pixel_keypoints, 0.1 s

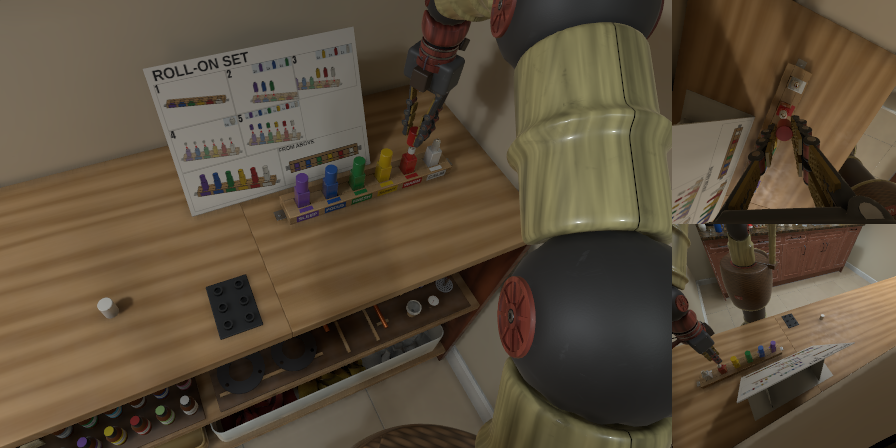R 163 -192 929, -7 58 81, 76 56 -33, 23. Base. Camera 796, 6 -57 -82

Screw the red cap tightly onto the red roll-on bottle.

R593290516573356513587367518 B500500500
